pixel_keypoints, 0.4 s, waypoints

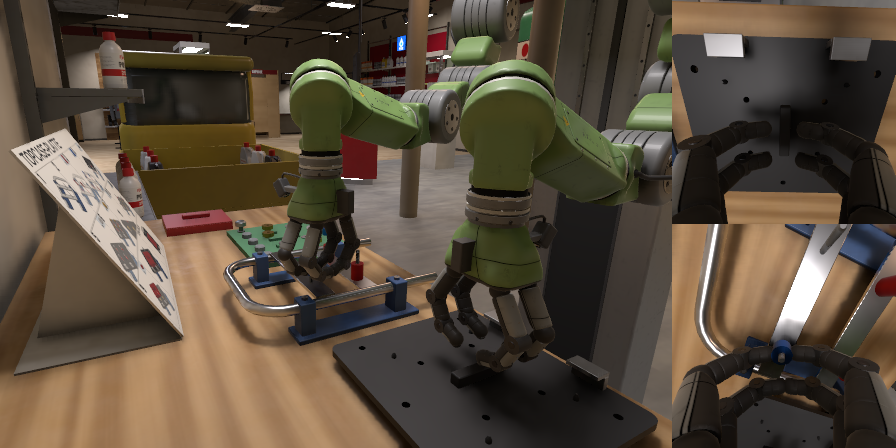R -21 77 618, 0 96 28, 63 -21 75, 14, tips 18 -16 130, 18 13 131, -18 7 128, -18 -6 128. L 159 139 461, 0 96 28, 46 25 -85, 24, tips 18 20 131, 18 -20 131, -18 -20 131, -18 20 131. Base. Camera 302, 0 -96 -28

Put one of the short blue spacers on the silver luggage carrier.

R483459500480581509489575492t500506497i500488494m500496497r500505497 L654534500657703504630676496t500501500i500501500m500500500r500499500 B500500500
